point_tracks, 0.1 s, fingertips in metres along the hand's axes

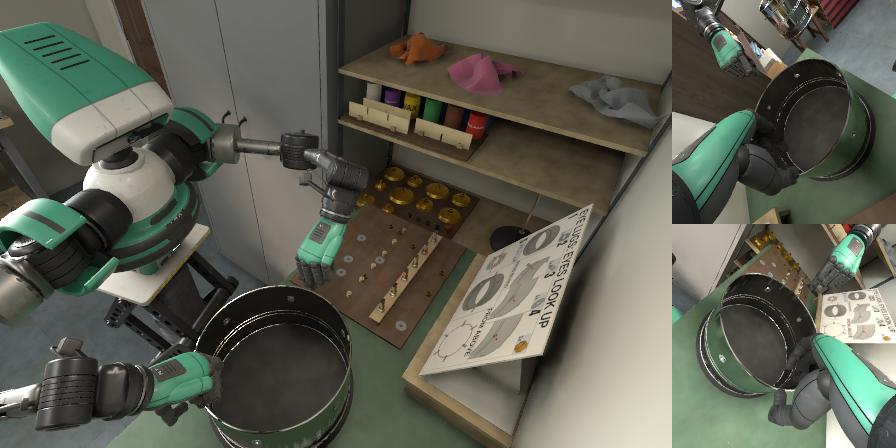R -220 284 592, 10 79 60, 65 -51 56, 18, tips 17 23 106, 17 69 108, 6 44 74, -10 40 66, -21 39 60. L -34 113 755, 13 80 59, 65 -52 56, 14, tips 15 -25 124, 15 -66 125, 6 -44 74, -10 -40 66, -21 -39 60. Base. Camera 833, 0 -73 -68
0: (170.6, 356.4, 0.520)
1: (188.0, 408.6, 0.582)
2: (208.2, 390.4, 0.603)
3 thumb: (0.017, 0.023, 0.106)
4 index: (0.017, 0.069, 0.108)
5 middle: (0.006, 0.044, 0.074)
6 ring: (-0.010, 0.040, 0.066)
7 little: (-0.021, 0.039, 0.060)
10: (308.7, 232.5, 0.685)
11: (324.2, 273.2, 0.765)
12: (312.8, 283.2, 0.746)
13 thumb: (0.015, -0.025, 0.124)
14 index: (0.015, -0.066, 0.125)
15 middle: (0.006, -0.044, 0.074)
16 ring: (-0.010, -0.040, 0.066)
17 little: (-0.021, -0.039, 0.060)
base: (0.000, 0.000, 0.000)

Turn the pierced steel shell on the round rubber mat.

0: (172.6, 357.7, 0.527)
1: (191.4, 407.7, 0.590)
2: (208.0, 392.6, 0.607)
3 thumb: (0.018, 0.027, 0.106)
4 index: (0.018, 0.064, 0.108)
6 ring: (-0.010, 0.040, 0.065)
10: (309.5, 235.0, 0.690)
11: (323.3, 276.4, 0.768)
12: (315.0, 283.8, 0.754)
13 thumb: (0.015, -0.027, 0.124)
14 index: (0.015, -0.063, 0.125)
15 middle: (0.006, -0.044, 0.075)
16 ring: (-0.011, -0.040, 0.066)
17 little: (-0.022, -0.039, 0.060)
